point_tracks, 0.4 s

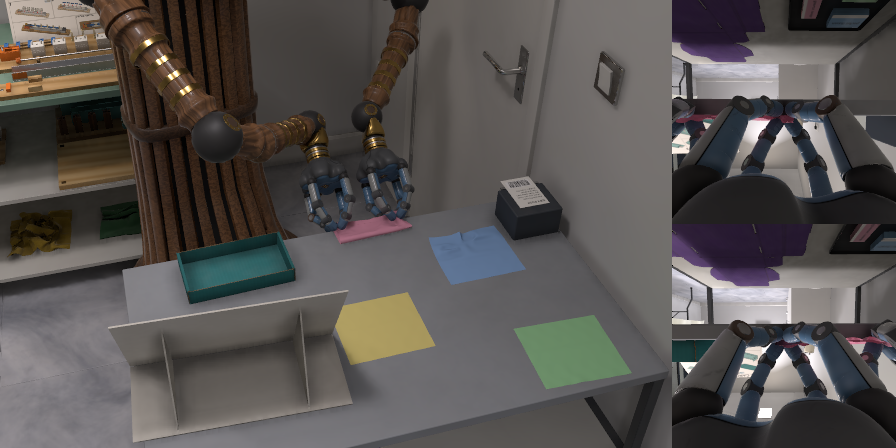R 1 6 2062, 24 91 -34, 77 -39 -50, 10, tips 0 -15 176, 12 -1 175, -1 15 176, -15 1 175. L 146 -21 2093, 23 91 -34, 59 15 80, 11, tips 0 16 176, 16 1 176, -1 -15 176, -15 0 176. Base. Camera 1296, -1 -78 -62
0: (323.7, 181.6, 2.103)
1: (330.7, 227.7, 2.070)
2: (340.1, 222.9, 2.055)
3: (0.000, -0.015, 0.176)
4: (0.012, -0.001, 0.175)
5: (-0.001, 0.015, 0.176)
6: (-0.015, 0.001, 0.175)
10: (381.5, 171.7, 2.133)
11: (397.0, 215.7, 2.105)
12: (390.3, 213.7, 2.080)
13: (0.000, 0.016, 0.176)
14: (0.016, 0.001, 0.176)
15: (-0.001, -0.015, 0.176)
16: (-0.015, 0.000, 0.176)
base: (0.000, 0.000, 0.000)

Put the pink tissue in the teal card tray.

0: (323.7, 180.9, 2.103)
1: (330.9, 226.8, 2.069)
2: (339.5, 222.4, 2.055)
3: (0.000, -0.014, 0.176)
4: (0.012, 0.000, 0.175)
5: (0.000, 0.012, 0.175)
6: (-0.013, 0.000, 0.175)
10: (381.4, 170.8, 2.133)
11: (396.5, 214.6, 2.103)
12: (390.6, 212.9, 2.081)
14: (0.015, 0.000, 0.175)
15: (0.000, -0.012, 0.175)
16: (-0.014, 0.000, 0.175)
